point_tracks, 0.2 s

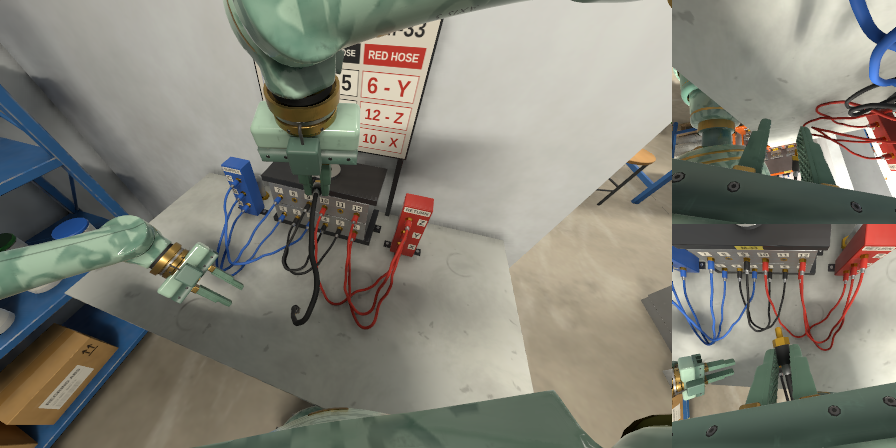R -29 -57 337, 2 46 89, 100 5 -5, 14. L -231 153 497, 70 59 40, 53 -81 27, 30. Base. Camera 579, 0 -67 -75
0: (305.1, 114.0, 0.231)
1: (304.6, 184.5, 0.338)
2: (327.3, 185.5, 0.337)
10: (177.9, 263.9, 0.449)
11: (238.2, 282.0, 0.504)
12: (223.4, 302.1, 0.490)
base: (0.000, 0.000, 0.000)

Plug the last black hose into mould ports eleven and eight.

0: (280.8, 142.7, 0.246)
1: (294.4, 201.3, 0.354)
2: (306.6, 203.1, 0.351)
10: (183.1, 268.5, 0.453)
11: (242.6, 285.7, 0.507)
12: (228.2, 305.8, 0.494)
